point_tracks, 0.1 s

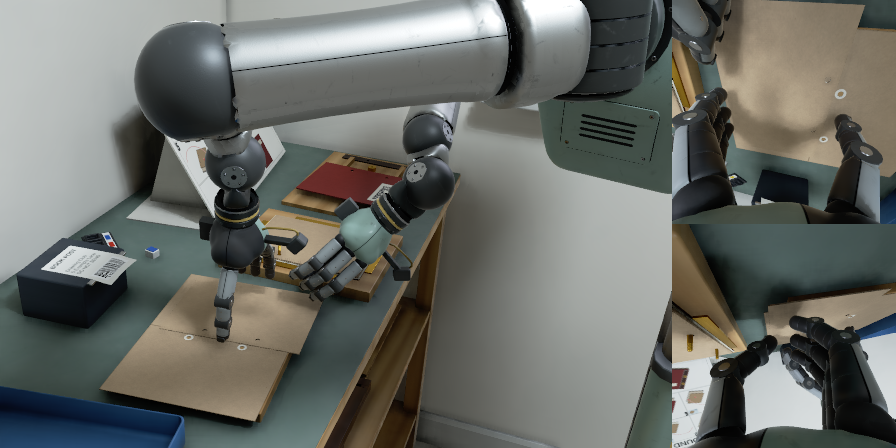R -40 83 1135, -75 61 25, -7 31 -95, 14, tips 0 -17 145, 23 15 146, 0 15 147, -23 15 147. L -140 107 1078, -5 80 60, -24 57 -78, 123, tips 0 71 145, 23 -71 147, 0 -70 147, -23 -70 147. Base. Camera 654, 5 -89 -46
0: (368.2, 229.7, 1.105)
1: (309.9, 273.0, 1.151)
2: (307.6, 281.3, 1.119)
3: (0.000, -0.017, 0.145)
4: (0.023, 0.015, 0.146)
5: (0.000, 0.015, 0.147)
6: (-0.023, 0.015, 0.147)
10: (236.8, 231.2, 1.006)
11: (221.5, 329.8, 1.022)
12: (254.8, 265.9, 1.134)
13: (0.000, 0.071, 0.145)
14: (0.023, -0.071, 0.147)
15: (0.000, -0.070, 0.147)
16: (-0.023, -0.070, 0.147)
base: (0.000, 0.000, 0.000)

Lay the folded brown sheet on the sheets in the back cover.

0: (370.0, 230.1, 1.104)
1: (311.6, 273.3, 1.150)
2: (309.4, 281.8, 1.118)
4: (0.023, 0.015, 0.147)
5: (0.000, 0.015, 0.146)
6: (-0.023, 0.015, 0.146)
10: (238.5, 229.8, 1.013)
11: (221.0, 329.0, 1.024)
12: (255.2, 266.5, 1.141)
13: (0.000, 0.081, 0.142)
14: (0.023, -0.082, 0.143)
15: (0.000, -0.081, 0.143)
16: (-0.023, -0.081, 0.143)
